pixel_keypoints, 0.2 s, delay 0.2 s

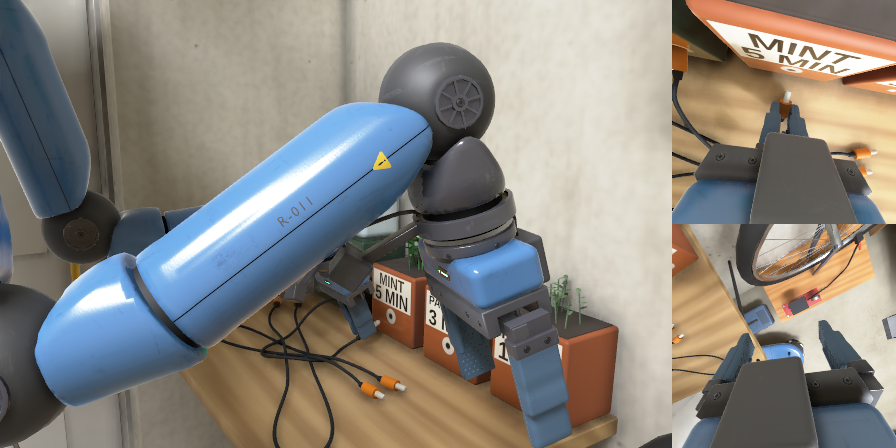R 130 125 448, 29 92 27, 24 20 -95, 94. L 44 170 973, 35 85 39, 51 18 -84, 14. Base. Camera 396, 0 -98 -20

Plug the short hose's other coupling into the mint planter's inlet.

R633529500 L497577500529672495515659504
